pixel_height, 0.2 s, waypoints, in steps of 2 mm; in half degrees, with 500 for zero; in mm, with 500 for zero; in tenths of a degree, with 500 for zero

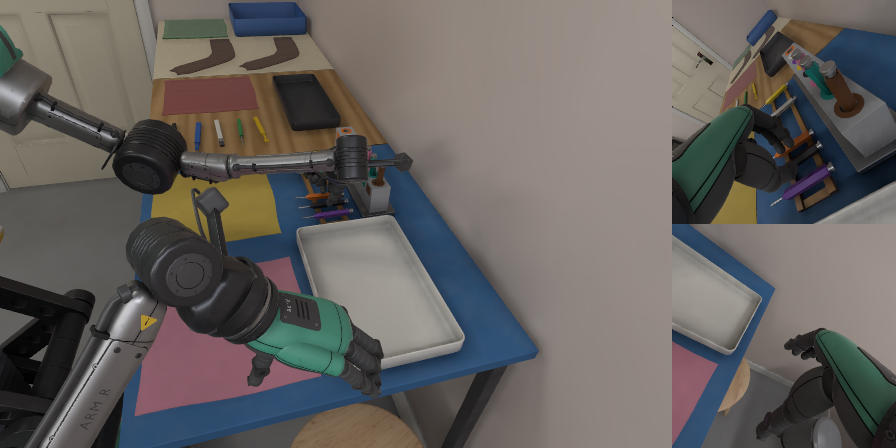R -6 419 253, 0 100 0, 98 0 17, 96, tips 15 -12 123, 21 106 124, 4 106 125, -13 107 122, -28 104 102. L 11 526 720, -12 98 18, 22 20 -95, 19, tips 15 -30 125, 24 -64 125, 7 -63 125, -9 -40 66, -21 -39 59. Base. Camera 1349, 3 64 76, 100 -5 0

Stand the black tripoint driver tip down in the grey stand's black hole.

R310368465500500500500t500500500 L330201401500495497501t500500500m500500500r500500500l500499499 B500501500
